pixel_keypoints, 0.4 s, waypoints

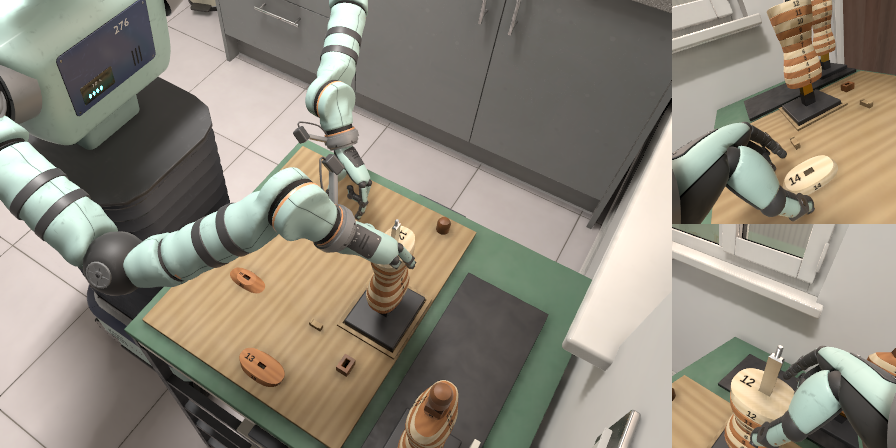R 77 42 883, 25 19 95, 84 45 -31, 44, tips 12 1 105, 12 77 105, 6 37 56. L 17 -34 1143, -26 81 52, -82 -47 33, 34, tips 13 -7 105, 13 -72 106, 6 -36 63. Base. Camera 983, -1 -57 -82

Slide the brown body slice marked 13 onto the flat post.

R498545488506547490541588482t501500500i500501500m500500505 L525390500495461501520483499t500500500i500500500m500500500 B500500500
